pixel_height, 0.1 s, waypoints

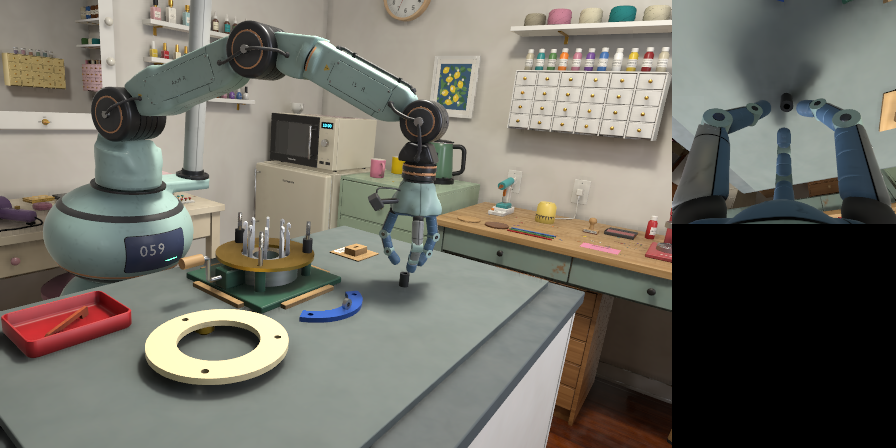R 155 270 817, 0 100 0, -1 0 100, 35, tips 0 -26 147, 22 13 147, -22 13 147. Base. Camera 334, 2 25 97, 100 -7 0

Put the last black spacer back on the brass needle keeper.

R409259065500502500500t500500500i500500500m500500500 B500500500
